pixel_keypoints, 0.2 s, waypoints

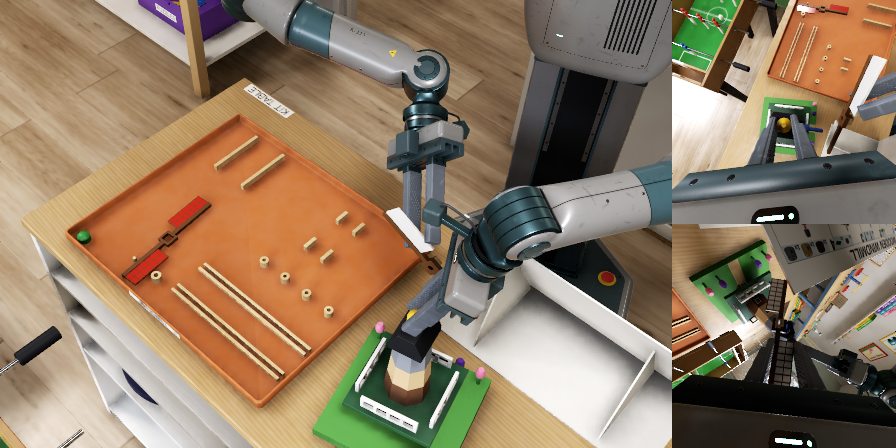R 129 21 1232, -5 97 -23, 56 -17 -81, 36. L 111 129 1152, -40 51 77, 25 -74 62, 25. Base. Camera 2042, 1 -64 -77

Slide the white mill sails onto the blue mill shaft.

R601420491588538485609531492 L622577501580621498575650504 B500500500
